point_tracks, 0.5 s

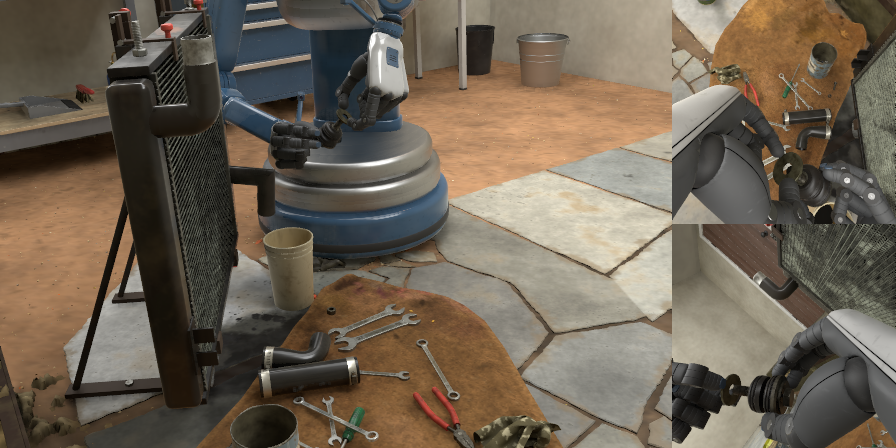R -28 -192 1574, 73 16 -67, -69 10 -72, 44, tips 21 34 176, 34 99 177, 9 98 177, -14 61 79, -31 59 72. L 21 -232 1530, -54 65 53, -34 -75 58, 18, tips 24 -39 155, 24 -94 158, 9 -64 89, -15 -61 80, -31 -60 72. Camera 942, -6 -91 -40
0: (286.4, 133.6, 1.655)
1: (332.3, 137.5, 1.597)
2: (312.6, 137.7, 1.551)
3: (0.021, 0.034, 0.176)
4: (0.034, 0.099, 0.177)
5: (0.009, 0.098, 0.177)
6: (-0.014, 0.061, 0.079)
7: (-0.031, 0.059, 0.072)
10: (375.7, 74.9, 1.465)
11: (341.7, 111.3, 1.540)
12: (347.7, 122.7, 1.519)
13: (0.024, -0.039, 0.155)
14: (0.024, -0.094, 0.158)
15: (0.009, -0.064, 0.089)
16: (-0.015, -0.061, 0.080)
17: (-0.031, -0.060, 0.072)

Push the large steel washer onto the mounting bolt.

0: (286.4, 133.5, 1.654)
1: (330.0, 137.3, 1.592)
2: (314.9, 137.5, 1.557)
3: (0.027, 0.074, 0.163)
4: (0.030, 0.076, 0.171)
5: (0.009, 0.080, 0.171)
7: (-0.030, 0.059, 0.073)
10: (375.5, 75.5, 1.467)
11: (342.3, 114.0, 1.537)
12: (346.0, 121.0, 1.524)
13: (0.025, -0.055, 0.149)
14: (0.027, -0.078, 0.150)
15: (0.009, -0.064, 0.090)
